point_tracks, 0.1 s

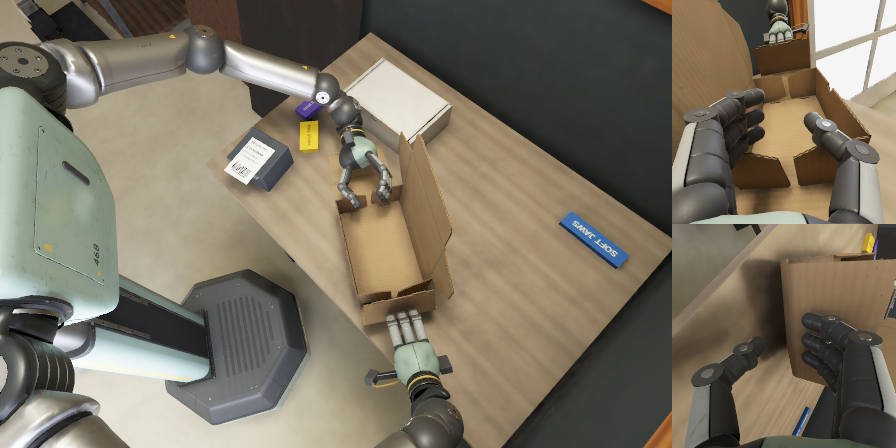R 137 214 868, -8 -40 91, -21 -89 -41, 37, tips 0 -28 145, 23 27 147, 0 26 147, -23 26 146. L 75 -62 973, 22 91 -34, -91 31 26, 42, tips 0 31 145, 23 -28 147, 0 -29 147, -23 -28 146. Base. Camera 967, -11 -40 -91
0: (417.8, 371.2, 0.759)
1: (404.9, 339.6, 0.880)
2: (400.6, 317.5, 0.857)
3: (0.000, -0.028, 0.145)
4: (0.023, 0.027, 0.147)
5: (0.000, 0.026, 0.147)
6: (-0.023, 0.026, 0.146)
10: (355.5, 150.2, 1.014)
11: (355.4, 200.0, 0.981)
12: (380.8, 191.0, 0.965)
13: (0.000, 0.031, 0.145)
14: (0.023, -0.028, 0.147)
15: (0.000, -0.029, 0.147)
16: (-0.023, -0.028, 0.146)
base: (0.000, 0.000, 0.000)

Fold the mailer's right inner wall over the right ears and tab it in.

0: (412.8, 350.8, 0.766)
1: (400.5, 321.3, 0.887)
2: (396.2, 298.8, 0.862)
3: (0.000, -0.029, 0.145)
4: (0.023, 0.027, 0.146)
10: (353.8, 152.8, 1.024)
11: (352.2, 202.5, 0.991)
12: (380.4, 192.8, 0.975)
13: (0.000, 0.038, 0.146)
16: (-0.023, -0.026, 0.146)
